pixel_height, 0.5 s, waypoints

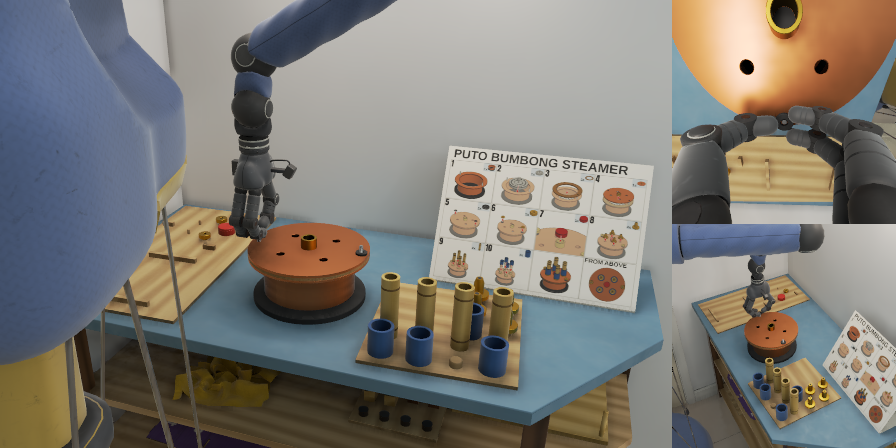R -160 567 1245, 0 100 0, -34 0 -94, 10, tips 0 -19 159, 15 14 160, -15 14 160. Base. Camera 696, 0 40 92, 100 0 0

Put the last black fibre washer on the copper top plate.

R258238115500500500490t500503499i500497499m500497499 B500500500
